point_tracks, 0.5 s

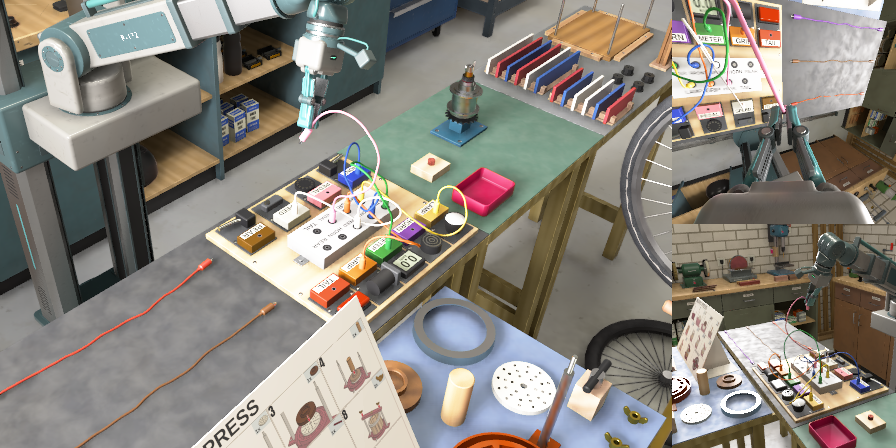R -46 -179 1264, -19 94 27, -56 12 -82, 5. Camera 960, 5 -77 -63
0: (320.8, 47.5, 1.231)
1: (312.3, 118.2, 1.274)
2: (303.6, 118.3, 1.253)

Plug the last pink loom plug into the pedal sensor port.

0: (322.0, 17.7, 1.338)
1: (331.0, 84.4, 1.371)
2: (321.0, 85.3, 1.364)
